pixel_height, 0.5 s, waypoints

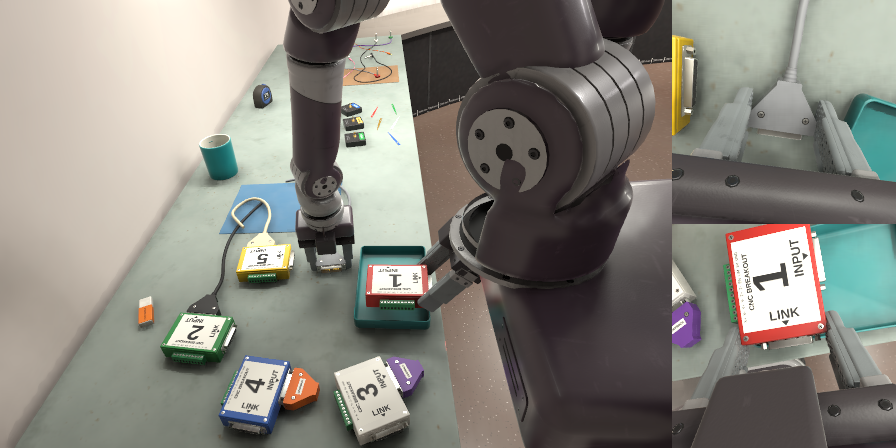R 96 491 474, -60 80 5, 12 3 99, 69. L -63 538 596, -1 98 21, 100 0 2, 54. Camera 555, -6 61 79, 100 10 0

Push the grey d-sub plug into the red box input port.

R387282064501500498490 L325249045500503500490
